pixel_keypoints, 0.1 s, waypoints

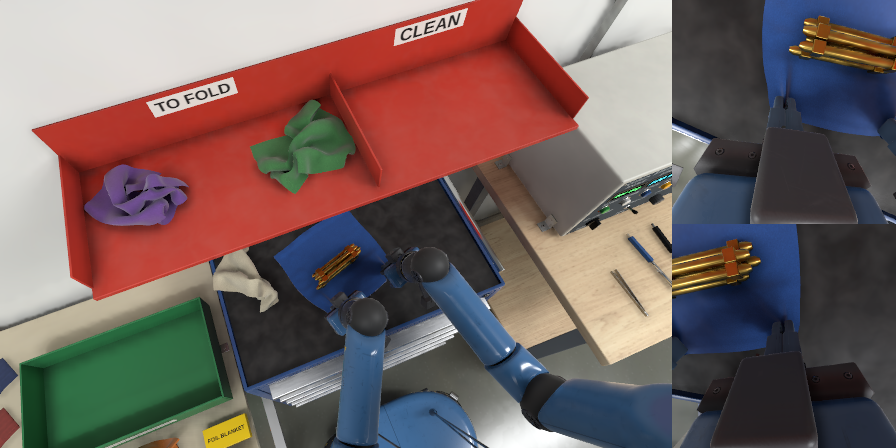R 134 113 1024, -24 13 96, 76 -59 27, 4. L 5 207 980, -24 13 96, 76 -59 27, 4. Base. Camera 991, -2 -44 -90

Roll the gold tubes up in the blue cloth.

R569550484545559484554547487 L512622477503611481493624479
